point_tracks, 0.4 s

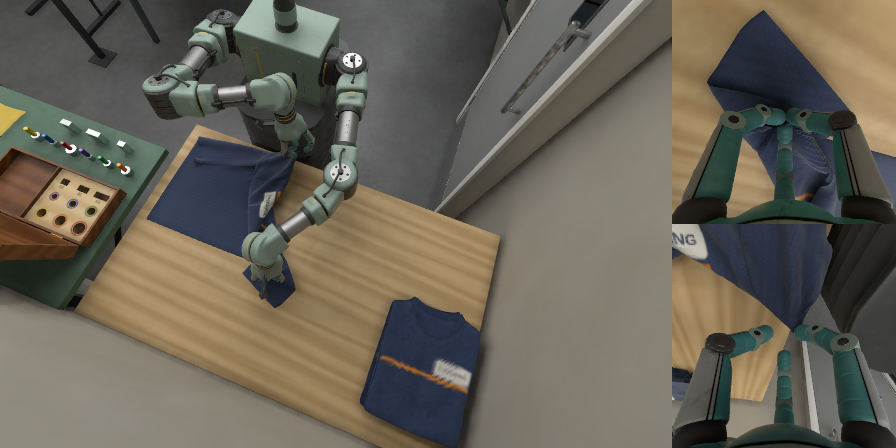R -121 -244 987, 12 38 92, 59 -77 24, 30, tips 0 -23 147, 20 11 147, -20 12 146. L -212 165 991, -9 43 90, -86 41 -29, 3, tips 0 11 141, 7 -3 139, -8 -4 140. Base. Camera 1822, 4 -33 -94
0: (288.2, 122.3, 0.877)
1: (293.0, 153.1, 0.981)
2: (302.4, 142.2, 0.993)
3: (0.000, -0.023, 0.147)
4: (0.020, 0.011, 0.147)
5: (-0.020, 0.012, 0.146)
10: (265.4, 262.3, 0.883)
11: (266.5, 275.6, 0.988)
12: (272.9, 272.3, 0.994)
13: (0.000, 0.011, 0.141)
14: (0.007, -0.003, 0.139)
15: (-0.008, -0.004, 0.140)
base: (0.000, 0.000, 0.000)

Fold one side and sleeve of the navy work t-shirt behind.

0: (288.2, 122.3, 0.877)
1: (293.0, 153.2, 0.981)
2: (302.5, 142.2, 0.993)
4: (0.020, 0.012, 0.147)
5: (-0.020, 0.012, 0.147)
10: (265.3, 262.3, 0.885)
11: (265.3, 276.1, 0.988)
12: (273.7, 271.9, 0.997)
13: (0.000, -0.007, 0.132)
14: (-0.014, 0.008, 0.125)
15: (0.015, 0.009, 0.125)
